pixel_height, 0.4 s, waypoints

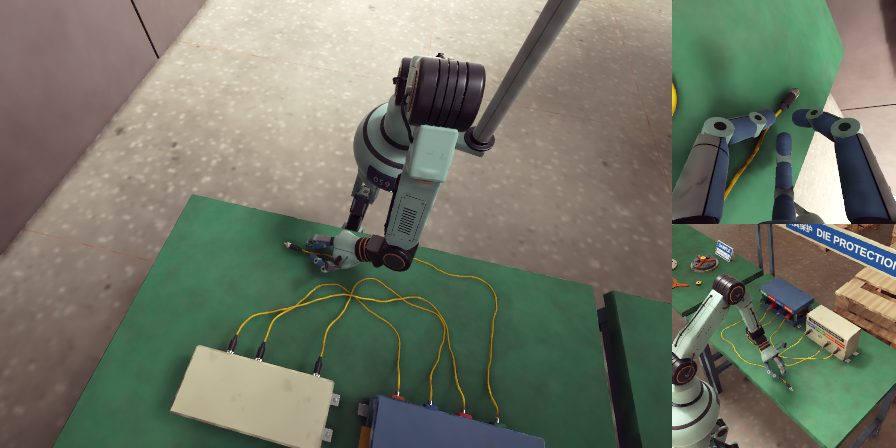R -25 823 382, -78 58 26, 3 -37 93, 22, tips 0 -19 146, 16 9 146, -16 10 147. Base. Camera 867, 3 87 49, 100 -4 0

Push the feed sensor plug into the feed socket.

R300245029500504498501t500500500i500500500m500500500
